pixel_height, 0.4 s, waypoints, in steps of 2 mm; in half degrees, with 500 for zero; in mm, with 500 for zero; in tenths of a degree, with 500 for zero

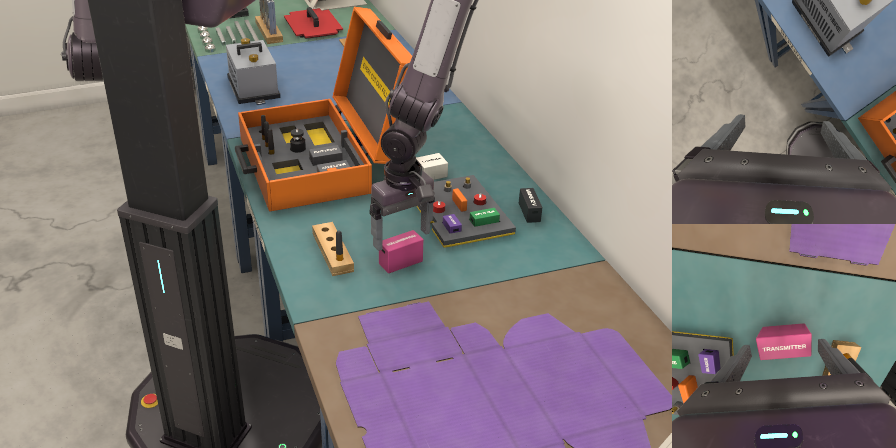R 98 948 1340, 0 100 0, -89 0 -47, 96. L -473 847 1944, 14 94 31, 91 0 -42, 110. Base. Camera 1817, -2 57 82, 100 3 0

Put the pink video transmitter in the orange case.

R400248417 L153064485 B500500500
